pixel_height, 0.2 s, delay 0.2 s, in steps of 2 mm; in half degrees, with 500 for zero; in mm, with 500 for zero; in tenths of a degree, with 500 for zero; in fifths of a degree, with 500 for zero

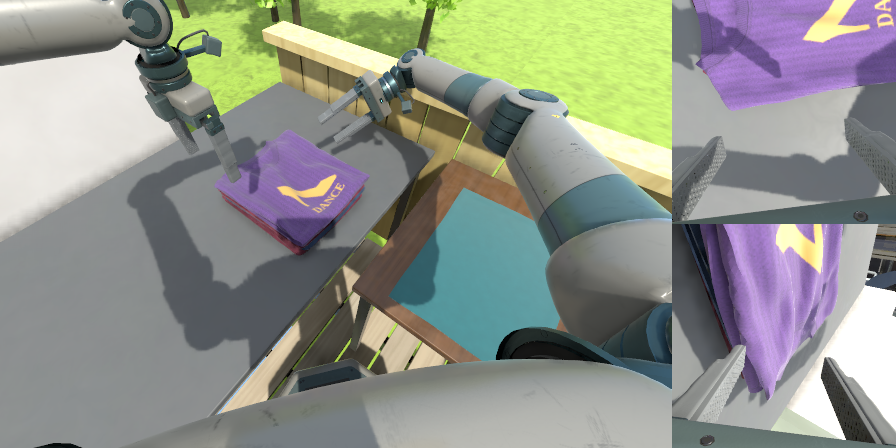R -13 469 652, -82 51 -25, -46 -86 -24, 82. L -261 387 430, 0 100 0, 80 0 -60, 128. Base. Head -12 55. Camera 1419, 0 82 57, 100 0 0

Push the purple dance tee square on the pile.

R330131469489506502497 L211160516 B500500500 E499500
